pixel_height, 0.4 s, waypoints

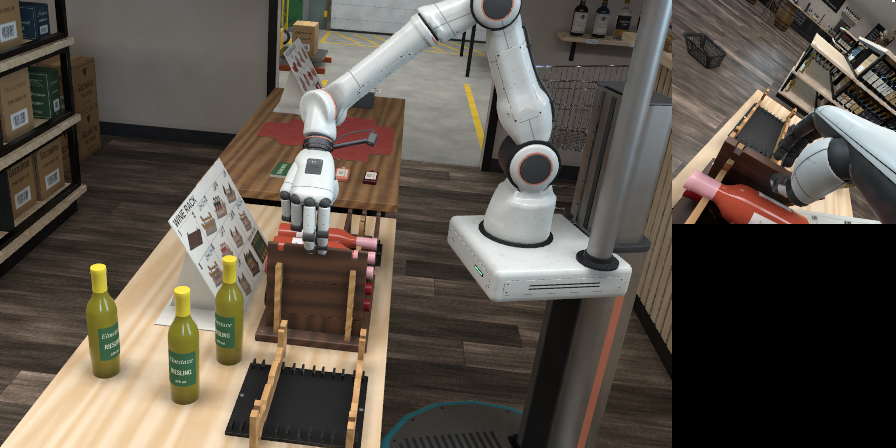R 5 657 1361, 2 100 -1, -14 -1 -99, 21, tips 21 46 176, 33 88 178, 9 87 177, -14 58 87, -31 57 79. Base. Camera 897, 3 41 91, 100 -6 0

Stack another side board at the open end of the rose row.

R321221273499515501499t501500500i501499500m500500501r500499507l501499505
